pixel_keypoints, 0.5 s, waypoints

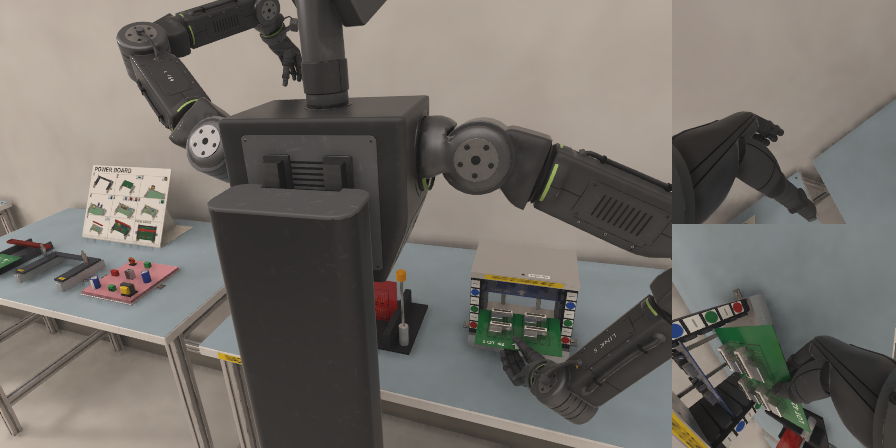R 362 237 894, -18 -55 82, 26 77 58, 0, tips 12 35 105, 18 46 106, 3 44 106, -10 41 102, -23 41 92. L -111 -378 1177, 9 91 40, -36 41 -84, 81, tips 13 10 103, 18 -89 104, 3 -89 105, -11 -90 102, -24 -88 86. Base. Camera 1559, -9 -91 -40

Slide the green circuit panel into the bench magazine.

R714740520679661518681671518t499512495i499493498m500497499r500499500l500501500 L451210500 B500500500
